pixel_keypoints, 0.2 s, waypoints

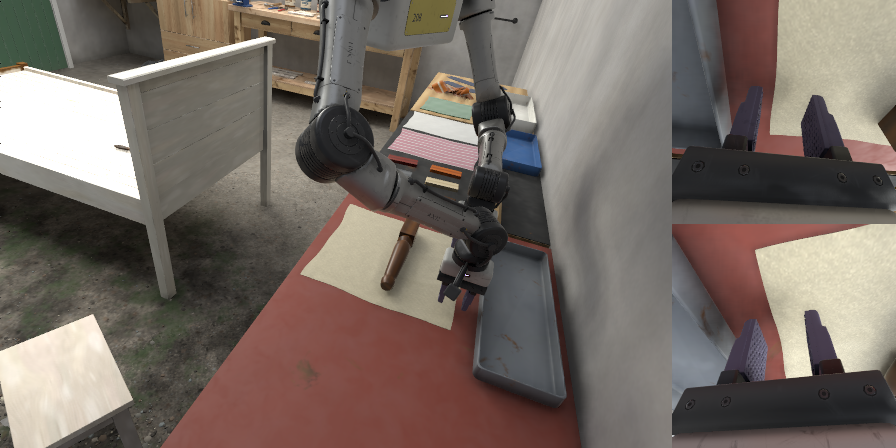R 251 155 820, -12 81 57, -92 -30 24, 39. L 329 50 984, -11 81 57, -92 -30 24, 40. Base. Camera 602, 11 -81 -57

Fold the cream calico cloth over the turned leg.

R630555517626624516600610515 L639480514613531513636542513 B500500500
